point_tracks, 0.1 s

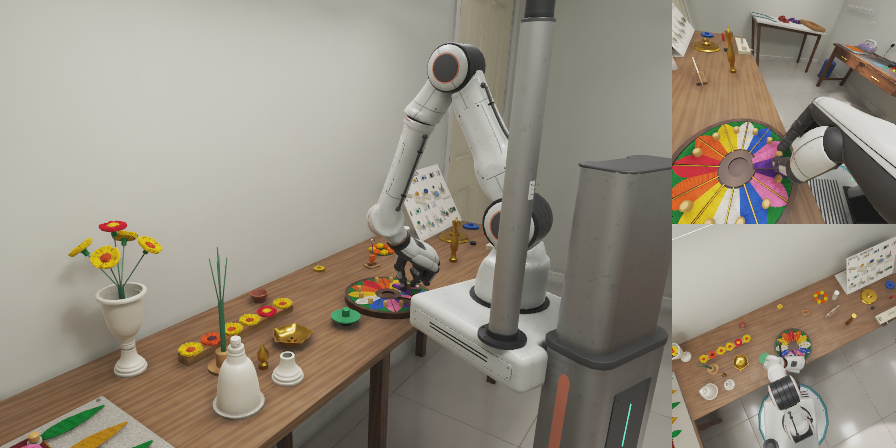R 222 175 1500, -11 80 59, 97 -5 25, 2, tips 21 48 176, 23 79 178, 9 64 89, -14 61 80, -31 59 72. Base. Camera 681, 1 -96 -29
0: (417.5, 250.7, 1.429)
1: (405.6, 281.8, 1.497)
2: (412.4, 281.2, 1.502)
3: (0.021, 0.048, 0.176)
4: (0.023, 0.079, 0.178)
5: (0.009, 0.064, 0.089)
6: (-0.014, 0.061, 0.080)
7: (-0.031, 0.059, 0.072)
base: (0.000, 0.000, 0.000)

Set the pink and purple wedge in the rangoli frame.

0: (421.0, 255.2, 1.433)
1: (410.3, 285.9, 1.502)
2: (416.5, 285.4, 1.506)
3: (0.023, 0.059, 0.173)
4: (0.025, 0.069, 0.175)
